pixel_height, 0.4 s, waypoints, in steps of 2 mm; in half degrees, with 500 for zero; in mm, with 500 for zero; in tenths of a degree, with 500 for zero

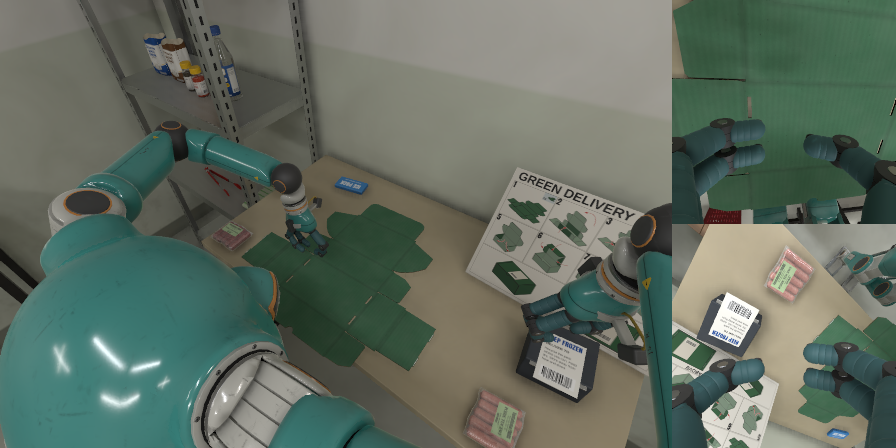R 292 503 266, -8 99 14, -100 -8 -3, 30, tips 0 -24 130, 12 23 131, -12 23 131. L -119 718 638, 13 99 -10, 77 -17 -62, 30, tips 0 24 129, 12 -23 131, -12 -23 131. Base. Camera 1573, -5 70 72, 100 7 0

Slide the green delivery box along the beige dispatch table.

R509311505512444500501t500500500i500500499m500500499 L310251427500500500499t500500500i500499500m500499500 B500499500
